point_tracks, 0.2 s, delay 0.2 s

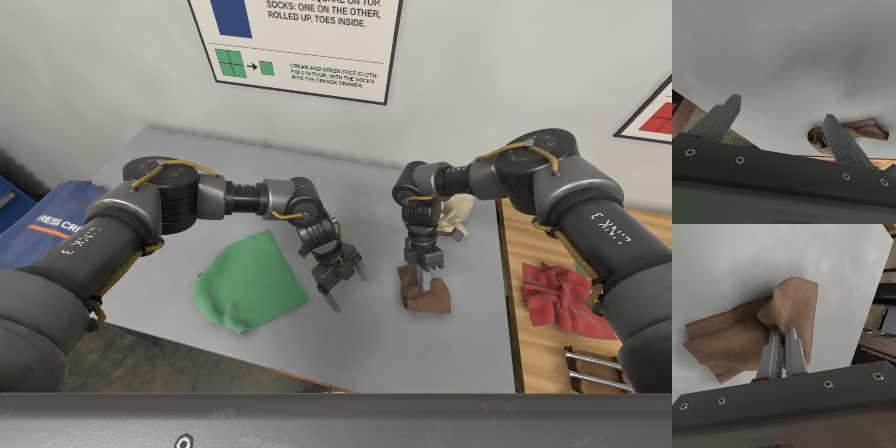R 231 158 742, 14 92 36, 23 33 -92, 6. L 36 171 716, 38 77 51, 67 -61 43, 100. Base. Head 0 54. Camera 1561, 0 -58 -81
0: (421.7, 242.5, 0.698)
1: (420.8, 280.9, 0.754)
2: (425.9, 286.1, 0.730)
10: (331.2, 256.9, 0.655)
11: (364.1, 274.5, 0.742)
12: (333.5, 308.0, 0.691)
base: (0.000, 0.000, 0.000)
head: (0.001, 0.950)

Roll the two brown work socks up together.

0: (419.0, 241.0, 0.711)
1: (419.0, 279.4, 0.764)
2: (424.0, 284.3, 0.740)
10: (331.4, 256.9, 0.655)
11: (364.3, 274.5, 0.742)
12: (333.6, 308.1, 0.691)
head: (0.002, 0.949)
